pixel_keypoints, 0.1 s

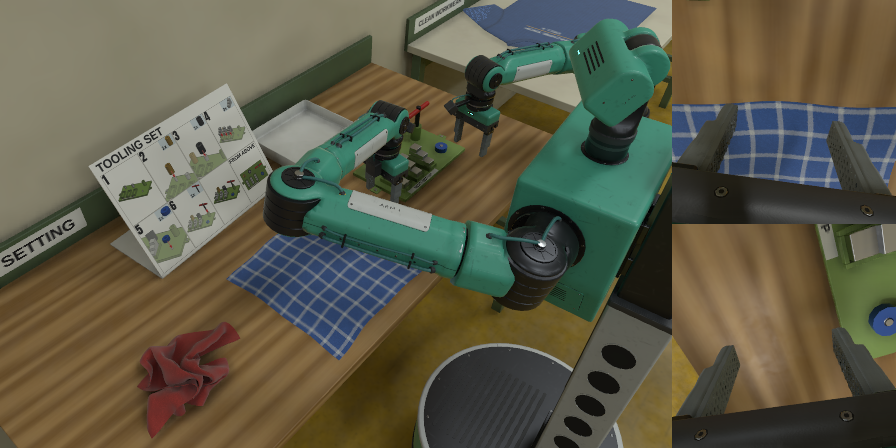R 358 -213 1538, 0 72 69, -65 -53 55, 76. L 112 -76 1394, 0 71 70, 64 54 -55, 73. Base. Camera 1023, -1 -72 -69

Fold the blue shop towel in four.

R640322501646392501619368501 L548392500 B503513506
